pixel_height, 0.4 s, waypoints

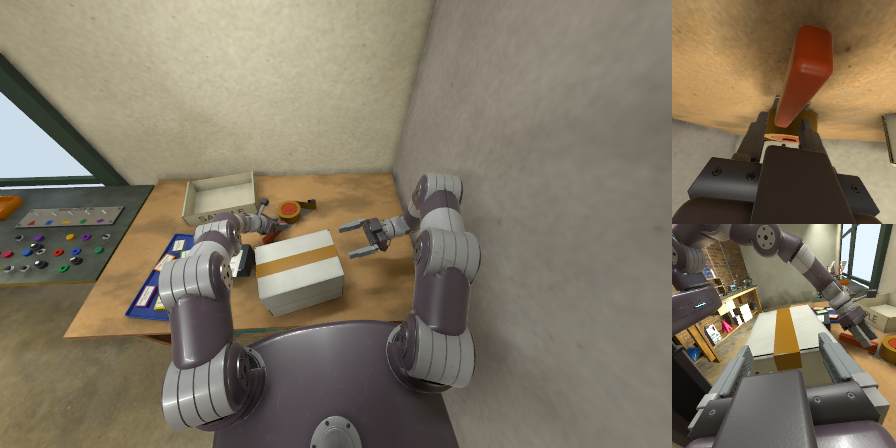R 38 638 405, -96 6 -29, -29 0 96, 94. L -249 813 611, 38 74 55, -82 0 57, 46. Base. Camera 866, 0 80 60, 100 0 0

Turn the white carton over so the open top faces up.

R346241228 L266223120481476466500 B500500500
